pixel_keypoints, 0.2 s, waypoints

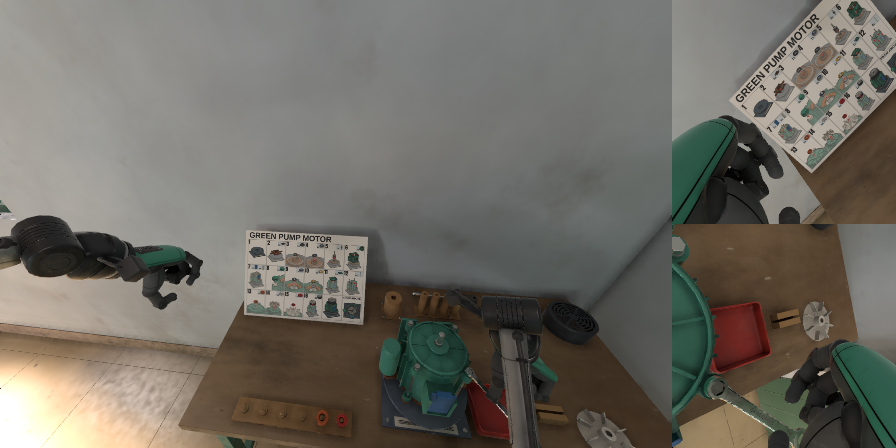R 311 324 461, -15 97 17, 87 5 50, 14, tips 17 27 107, 17 67 108, 7 43 74, -10 40 66, -21 39 59. L -305 136 490, 0 83 55, -32 53 -79, 15, tips 17 -26 106, 18 -68 108, 6 -44 74, -10 -40 66, -21 -39 59. Base. Camera 755, 0 -83 -55

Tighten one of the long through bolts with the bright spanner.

R682670498658761495670752501t500500500i500500500m500500500r500500500l500500500 L323530500339613495355589505t500500501i500500500m500500500r500500500l500500500 B500500500
